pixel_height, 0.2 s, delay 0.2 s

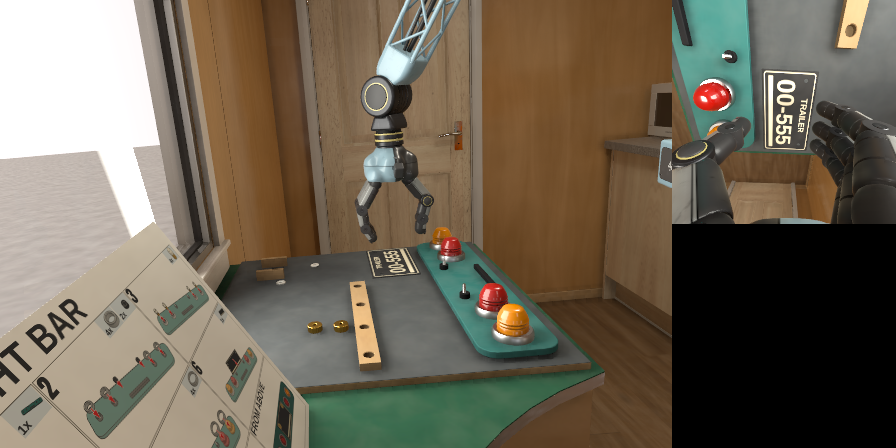R 103 281 987, 0 100 0, -100 0 -2, 84, tips 0 -58 176, 30 50 178, 0 50 178, -30 50 178. Base. Camera 381, -2 26 97, 100 9 0

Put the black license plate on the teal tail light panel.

R390233078501500501479t500519498i500491499m500492499r500491499 B500500500
